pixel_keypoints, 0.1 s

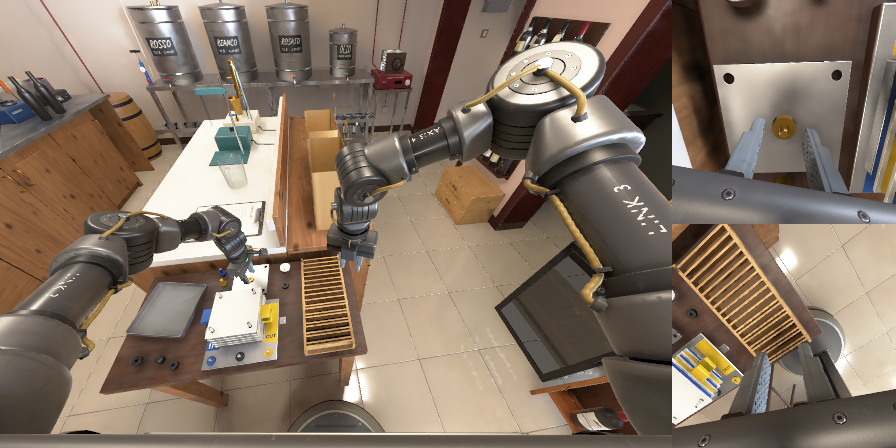R 37 105 587, 0 70 72, 97 19 -18, 30. L -329 196 847, 0 70 71, -12 71 -69, 39. Base. Head 0 46. Camera 1616, 0 -70 -72

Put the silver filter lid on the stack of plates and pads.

L404551511411589511417569510 B500500500 E500500
